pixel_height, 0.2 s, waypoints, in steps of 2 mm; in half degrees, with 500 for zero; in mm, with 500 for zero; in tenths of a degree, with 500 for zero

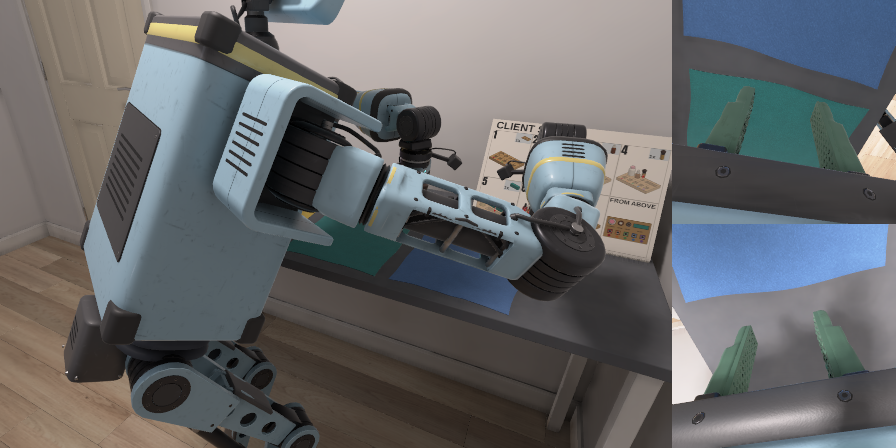R 412 409 736, 1 100 0, 44 -1 90, 50. L 177 408 866, 0 100 0, -45 0 -89, 50. Base. Camera 1314, 0 45 89, 100 -1 0

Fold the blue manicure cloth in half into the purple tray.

R532243450500500500500 L410215450500500500500 B500500500
